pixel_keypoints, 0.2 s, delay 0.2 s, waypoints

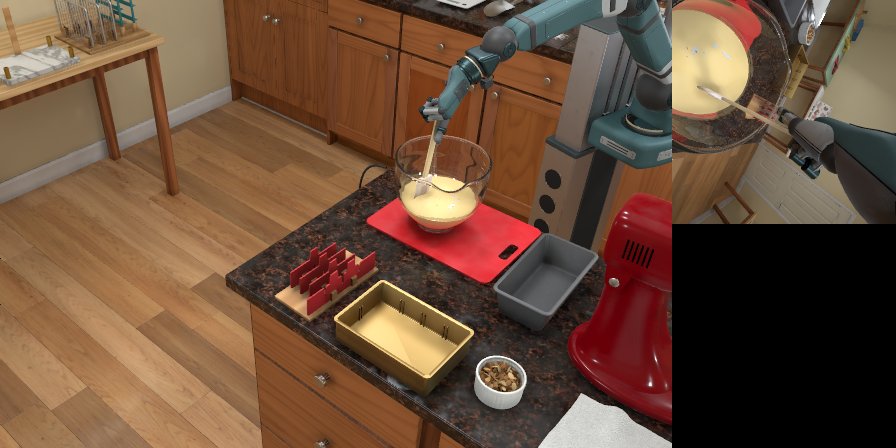R 171 -244 1527, -84 22 50, -15 79 -60, 0, tips 66 95 79, 23 45 59, 5 45 54. Base. Camera 1915, 1 -80 -60

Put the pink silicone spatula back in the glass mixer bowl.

R637322488589350492588358491t498501500i500501499m500500500 B500500500
